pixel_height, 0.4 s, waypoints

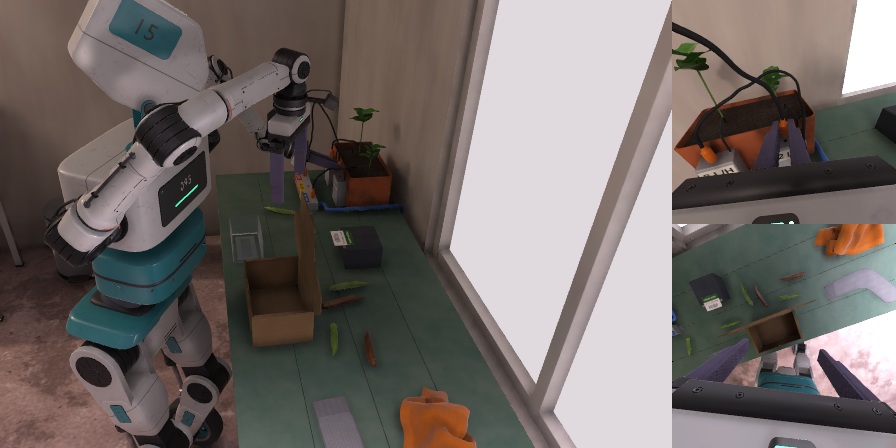R -68 622 1123, 0 100 0, -28 0 -96, 128. L 61 913 1777, 94 34 5, 5 0 -100, 14. Base. Camera 1052, 3 54 84, 100 -6 0

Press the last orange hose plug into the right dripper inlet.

R288181431 L338167133500500504486 B500500500
